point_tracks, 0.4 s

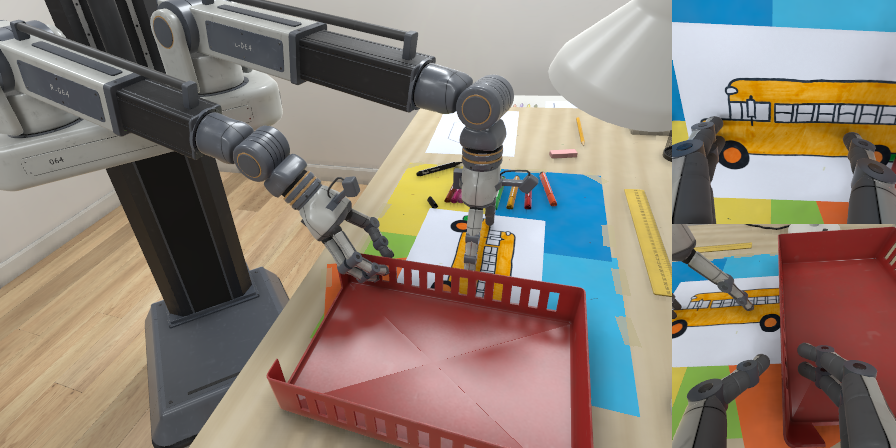R 69 58 700, 74 67 12, -38 55 -74, 30, tips 0 -24 145, 12 23 146, -12 23 146. L 245 28 777, 12 83 54, -39 54 -74, 126, tips 0 75 145, 12 -74 147, -12 -74 147. Camera 496, -12 -83 -55
0: (322.2, 208.4, 0.686)
1: (383.9, 250.6, 0.718)
2: (373.9, 270.1, 0.681)
3: (0.000, -0.024, 0.145)
4: (0.012, 0.023, 0.146)
5: (-0.012, 0.023, 0.146)
10: (479.7, 177.8, 0.712)
11: (468.9, 265.0, 0.723)
12: (482.5, 216.8, 0.832)
13: (0.000, 0.075, 0.145)
14: (0.012, -0.074, 0.147)
15: (-0.012, -0.074, 0.147)

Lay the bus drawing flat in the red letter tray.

0: (322.2, 208.4, 0.686)
1: (383.9, 250.5, 0.719)
2: (373.8, 270.3, 0.681)
3: (0.000, -0.025, 0.145)
10: (479.4, 179.9, 0.715)
11: (468.7, 266.8, 0.725)
12: (482.2, 218.5, 0.834)
